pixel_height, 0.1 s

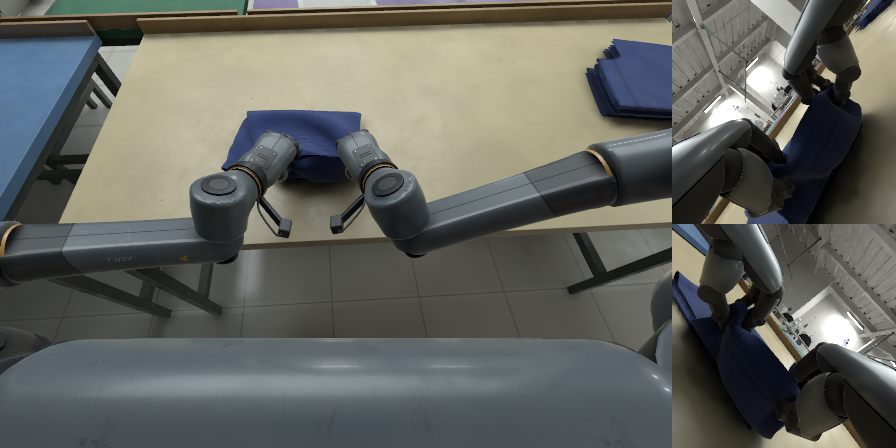R 32 455 379, 3 88 48, -39 -43 81, 0, tips 16 47 120, 25 60 125, 6 61 125, -13 54 121. L -97 455 378, 1 86 51, -43 46 -78, 0, tips 18 -45 121, 25 -60 125, 6 -59 124, -13 -54 121. Base. Head 0 62. Camera 512, 0 88 47, 100 0 0

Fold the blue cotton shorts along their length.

R351164057499500499500t504517491i499483493m500491496r500501500 L287164058499500501500t503481491i499518493m500508497r500500500 B500500500
